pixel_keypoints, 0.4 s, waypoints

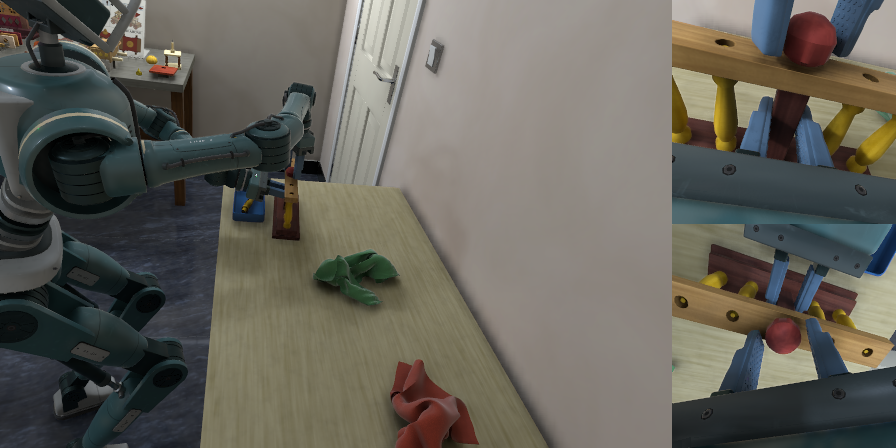R -122 -150 1191, -17 82 55, -58 -53 62, 42. L -131 -89 1231, 93 25 27, 9 56 -82, 23. Base. Camera 696, 17 -82 -54

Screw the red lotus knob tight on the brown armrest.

R461358500459420515452417486 L413435500454455508454450493 B500500500
